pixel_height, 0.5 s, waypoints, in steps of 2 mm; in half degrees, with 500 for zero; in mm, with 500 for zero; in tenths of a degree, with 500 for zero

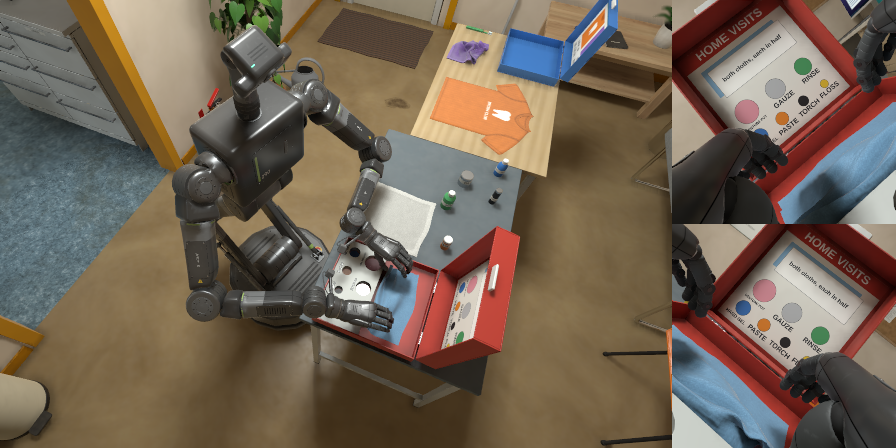R 165 1130 351, 54 84 -8, 83 -55 -13, 67, tips 14 7 124, 21 89 125, 4 89 126, -13 90 122, -28 91 108. L 234 1130 515, 44 84 -33, -68 55 49, 65, tips 16 -9 124, 21 -89 125, 4 -89 125, -13 -90 122, -28 -91 108. Base. Camera 1949, 3 85 52, 100 -3 0

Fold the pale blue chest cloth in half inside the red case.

R382302468500496502504t501497500i500500500m500500500r499500500l501500500 L397254451501500501507t499506500i500501500m500500500r499500500l500500500 B500500500
